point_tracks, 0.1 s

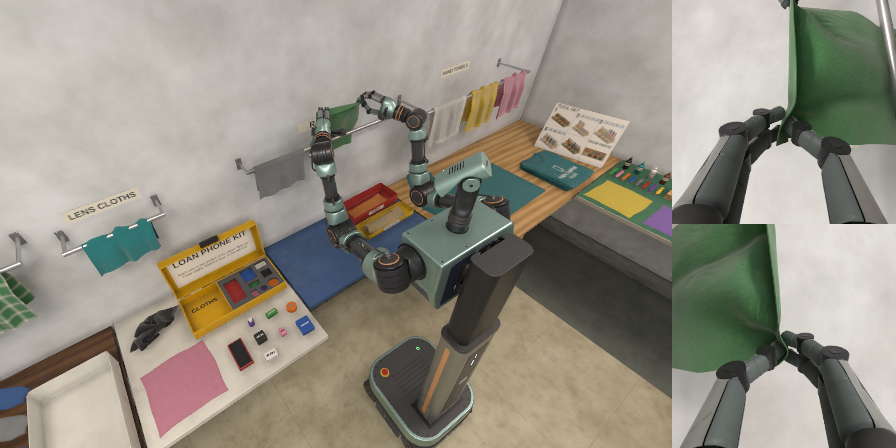R 107 -505 1387, -87 -42 26, 7 -63 -78, 0, tips 0 -6 146, 12 5 147, -12 5 148. L -48 -424 1308, -1 -78 63, -7 63 78, 0, tips 0 7 147, 12 -7 148, -12 -4 148. Base. Camera 2072, -3 -73 -69
0: (388.3, 108.4, 1.356)
1: (361.0, 100.9, 1.395)
2: (361.6, 96.4, 1.379)
3: (0.000, -0.006, 0.146)
4: (0.012, 0.005, 0.147)
5: (-0.012, 0.005, 0.148)
10: (322.1, 131.5, 1.233)
11: (322.3, 114.7, 1.316)
12: (322.5, 110.1, 1.301)
13: (0.000, 0.007, 0.147)
14: (0.012, -0.007, 0.148)
15: (-0.012, -0.004, 0.148)
base: (0.000, 0.000, 0.000)

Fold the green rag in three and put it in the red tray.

0: (389.8, 98.3, 1.325)
1: (361.8, 91.3, 1.365)
2: (362.4, 86.5, 1.350)
3: (0.000, 0.007, 0.140)
4: (0.012, -0.005, 0.143)
5: (-0.012, -0.006, 0.142)
10: (322.1, 121.2, 1.203)
11: (322.3, 105.0, 1.287)
12: (322.4, 100.2, 1.272)
13: (0.000, -0.009, 0.140)
14: (0.012, 0.008, 0.142)
15: (-0.012, 0.006, 0.143)
